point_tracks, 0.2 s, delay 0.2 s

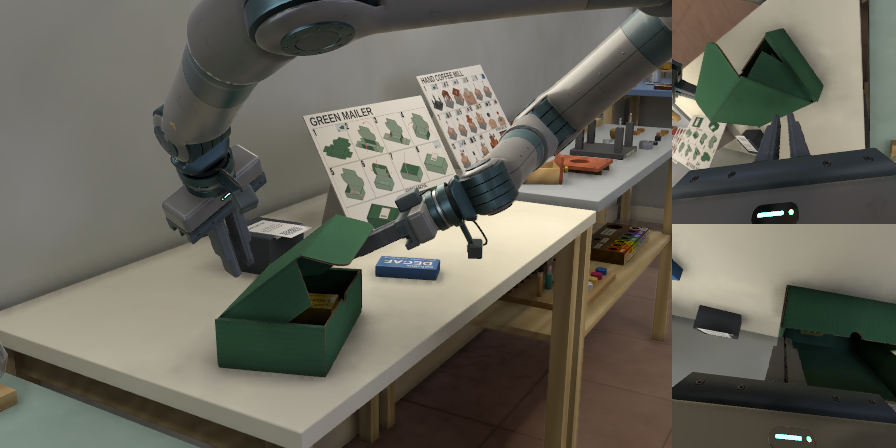R 9 50 1291, -85 41 32, -22 28 -93, 2. L -135 51 1114, 11 64 76, -66 62 -42, 14. Base. Camera 1278, -2 -96 -27
0: (406.6, 223.7, 1.252)
1: (342.0, 252.3, 1.301)
2: (339.0, 256.5, 1.281)
10: (217.9, 202.9, 1.023)
11: (228.4, 268.0, 1.107)
12: (245.9, 252.5, 1.122)
base: (0.000, 0.000, 0.000)

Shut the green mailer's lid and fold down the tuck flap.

0: (406.5, 223.9, 1.253)
1: (341.8, 252.7, 1.301)
2: (339.1, 256.7, 1.282)
10: (214.6, 203.3, 1.030)
11: (227.6, 267.5, 1.114)
12: (244.9, 251.8, 1.128)
base: (0.000, 0.000, 0.001)
